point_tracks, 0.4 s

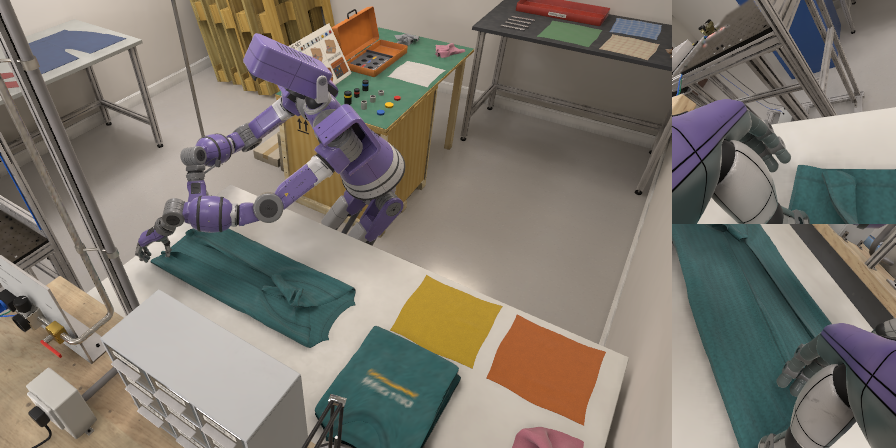R -478 -28 1864, 2 74 67, 10 66 -74, 49, tips 14 15 124, 21 79 126, 4 79 125, -12 80 121. L -603 102 1721, 2 75 67, 100 -2 0, 49, tips 15 -15 124, 21 -79 125, 4 -79 125, -13 -79 121. Base. Camera 2067, -2 -75 -67
0: (198.2, 189.5, 1.784)
1: (205.4, 209.2, 1.890)
2: (203.8, 221.5, 1.839)
3: (0.014, 0.015, 0.124)
4: (0.021, 0.079, 0.126)
5: (0.004, 0.079, 0.125)
6: (-0.012, 0.080, 0.121)
10: (147.6, 226.9, 1.641)
11: (167.0, 252.9, 1.721)
12: (146.6, 253.3, 1.721)
13: (0.015, -0.015, 0.124)
14: (0.021, -0.079, 0.125)
15: (0.004, -0.079, 0.125)
16: (-0.013, -0.079, 0.121)
base: (0.000, 0.000, 0.000)

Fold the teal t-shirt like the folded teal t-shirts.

0: (199.4, 197.1, 1.804)
1: (205.6, 216.3, 1.910)
2: (205.8, 228.5, 1.859)
3: (0.015, 0.015, 0.124)
4: (0.021, 0.078, 0.126)
6: (-0.012, 0.079, 0.122)
10: (150.6, 234.2, 1.662)
11: (169.4, 260.4, 1.739)
12: (149.9, 259.2, 1.745)
15: (0.004, -0.078, 0.125)
16: (-0.013, -0.079, 0.122)
